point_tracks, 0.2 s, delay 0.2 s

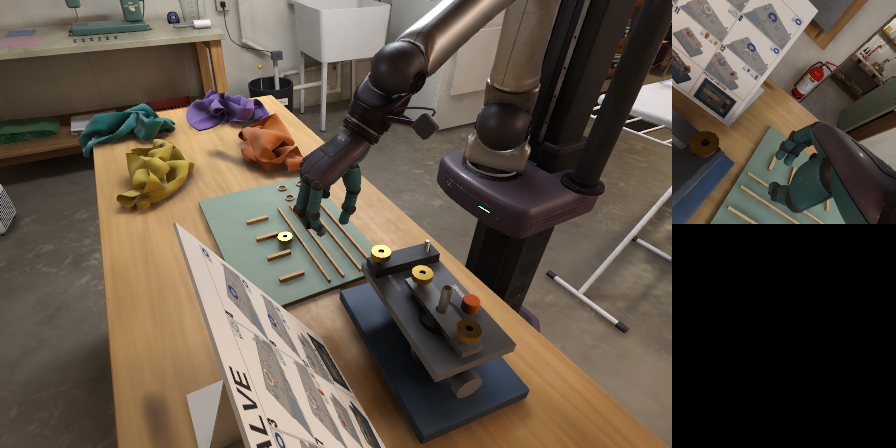R -8 -5 627, -1 81 59, -87 28 -41, 30, tips 15 25 125, 24 69 126, 7 69 125, -10 40 66, -21 39 60. Base. Camera 492, 1 -80 -59
0: (330.8, 148.9, 0.556)
1: (343.9, 215.4, 0.637)
2: (315.9, 224.4, 0.617)
3: (0.015, 0.025, 0.125)
4: (0.024, 0.069, 0.126)
5: (0.007, 0.069, 0.125)
6: (-0.010, 0.040, 0.066)
7: (-0.021, 0.039, 0.060)
base: (0.000, 0.000, 0.000)

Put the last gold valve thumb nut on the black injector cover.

0: (296.9, 155.5, 0.620)
1: (309.3, 212.5, 0.707)
2: (290.4, 226.0, 0.675)
